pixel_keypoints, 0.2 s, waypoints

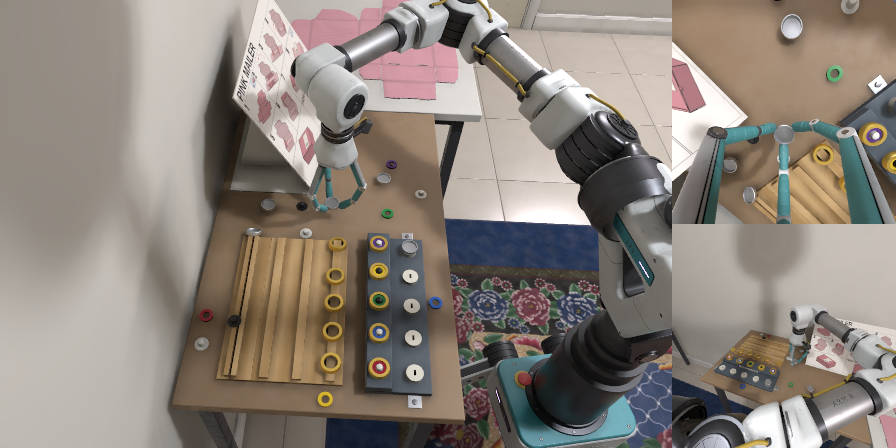R -9 -46 1131, -5 58 81, 25 79 -56, 27, tips 0 -19 199, 18 10 199, -18 10 199. Camera 907, 2 -62 -79

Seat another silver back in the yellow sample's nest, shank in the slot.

R522424454515474455520492461t500507498i489494497m511494497
